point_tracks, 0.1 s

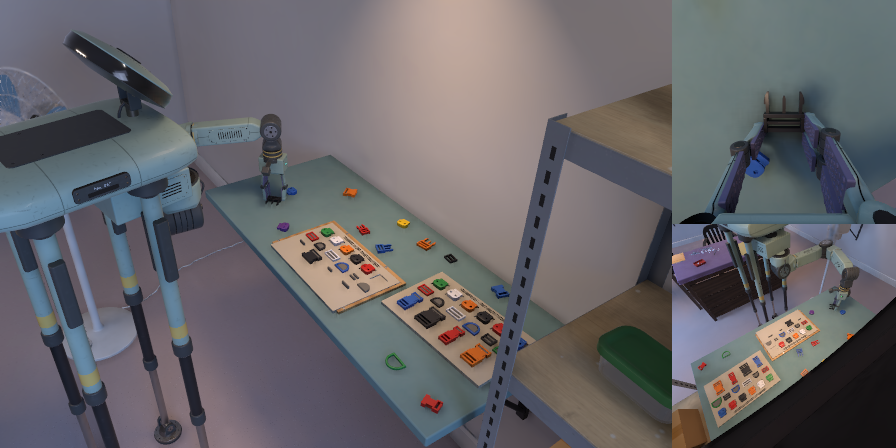R -206 -102 1998, 0 83 56, -97 -13 19, 47. Base. Camera 1042, 0 -83 -55
0: (272.2, 161.6, 1.931)
1: (283.7, 194.2, 1.992)
2: (264.9, 191.8, 2.004)
base: (0.000, 0.000, 0.000)

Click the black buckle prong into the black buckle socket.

0: (272.0, 160.6, 1.929)
1: (282.2, 193.0, 1.990)
2: (266.0, 191.0, 2.001)
